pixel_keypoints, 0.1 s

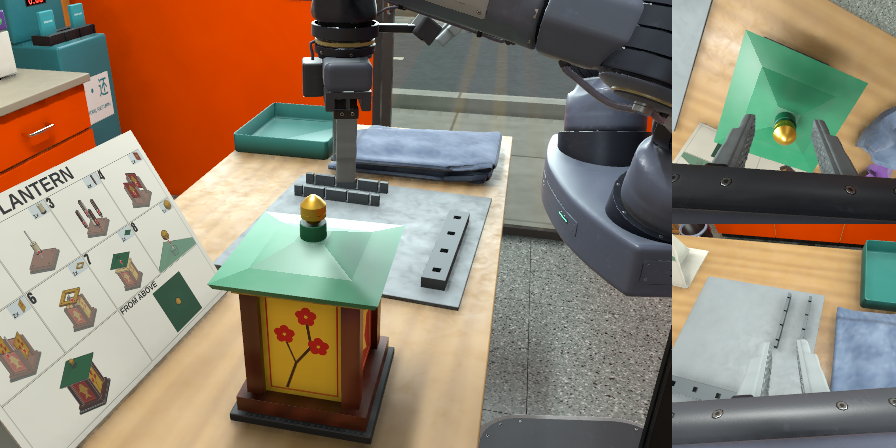R 204 -358 1235, -70 63 33, 2 -45 89, 24. L 9 -72 731, 0 90 45, 6 45 -89, 54. Base. Camera 582, -1 -89 -45

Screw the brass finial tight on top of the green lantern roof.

R653151500 L546223500552401502535369500 B500500500
